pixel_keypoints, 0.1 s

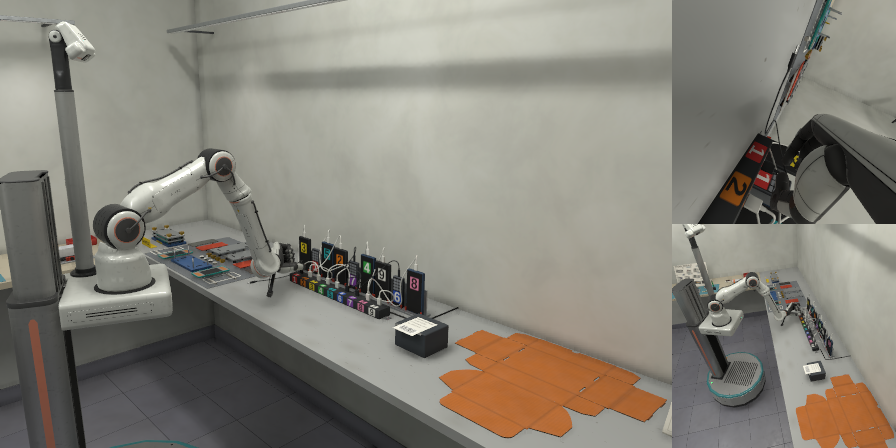R -147 165 2209, 76 10 65, -62 -19 76, 4, tips 25 48 155, 25 85 157, 9 62 105, -14 57 93, -30 55 85. Base. Camera 1538, -1 -97 -24

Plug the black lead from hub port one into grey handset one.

R434551492460555494458554490t500500500i500499500m500500500r500500500l500500500 B500500500
